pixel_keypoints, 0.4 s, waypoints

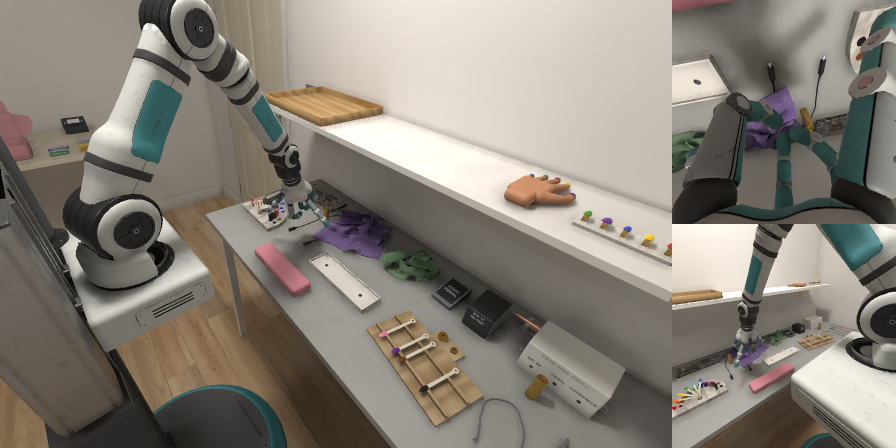R -117 -43 1105, 13 62 77, 38 -75 54, 14, tips 0 -15 133, 112 -36 130, 9 12 133, -9 12 133, -112 -36 130. Base. Camera 745, 4 -82 -57

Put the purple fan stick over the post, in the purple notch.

R475462438478507440488495438t500500500i501500499m500500500r500500500l500500500 B500500500
